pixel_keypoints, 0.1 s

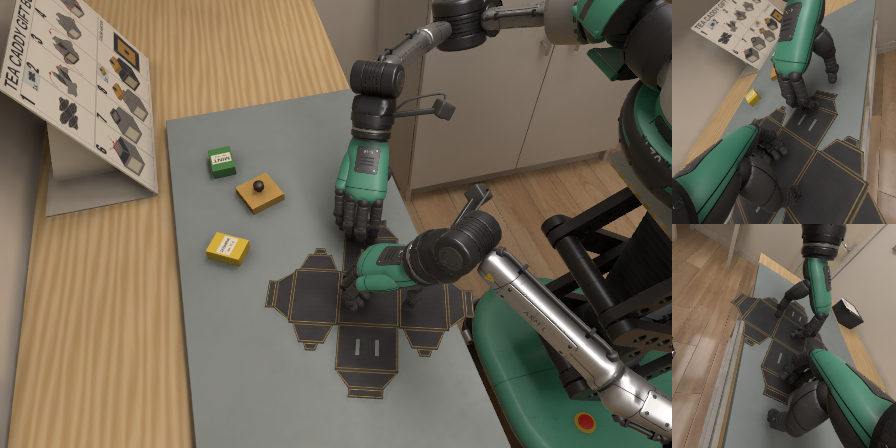R 59 -10 920, 2 59 80, -20 79 -58, 45, tips 15 16 124, 21 75 125, 4 78 125, -12 78 122, -27 80 110. L 74 104 824, 6 66 75, 88 32 -36, 46, tips 15 -16 125, 21 -77 126, 4 -77 125, -12 -78 122, -28 -80 109. Base. Camera 742, -2 -63 -77

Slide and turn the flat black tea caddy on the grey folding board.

R548410512547461510543504514t499500500i500501500m500499501r500500500l499501500 L569520515588610512551586512t500500500i501502499m500499500r500500500l500500500 B500500500
